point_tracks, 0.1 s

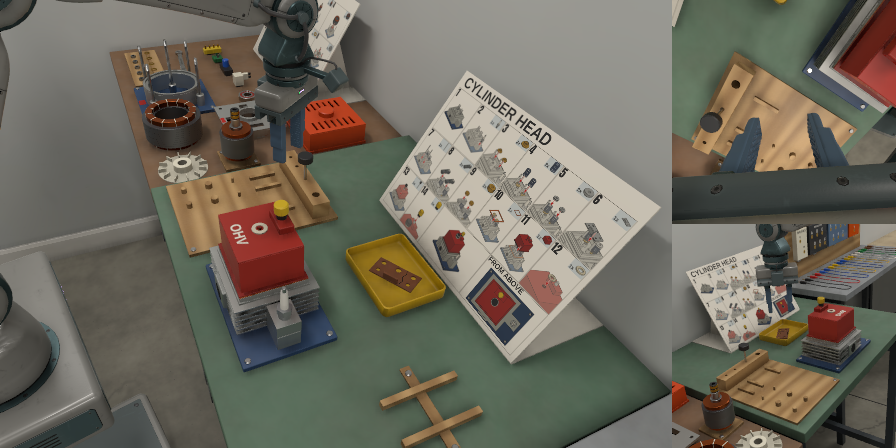R -79 -127 842, -5 75 66, -46 56 -68, 44. Base. Camera 1454, 5 -75 -66
0: (286.3, 77.8, 0.763)
1: (297.3, 137.5, 0.863)
2: (276.9, 155.2, 0.820)
base: (0.000, 0.000, 0.000)

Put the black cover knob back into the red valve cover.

0: (293.2, 72.8, 0.801)
1: (300.4, 129.6, 0.903)
2: (286.9, 147.9, 0.857)
